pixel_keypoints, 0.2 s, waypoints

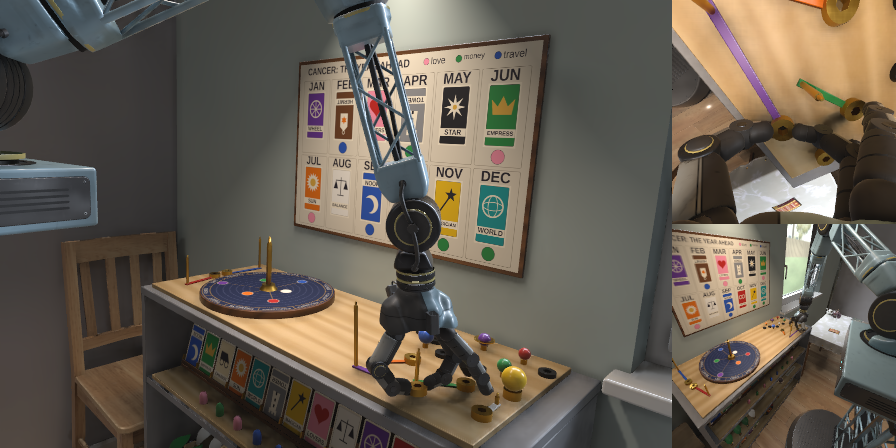R 134 268 809, 6 98 19, 96 -10 25, 22, tips 0 -25 157, 30 108 170, 0 20 159, -30 104 172. Camera 1301, 5 -99 -16

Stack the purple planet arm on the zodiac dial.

R580624498574731500589727496t500518491i500497502m500472483r500493504
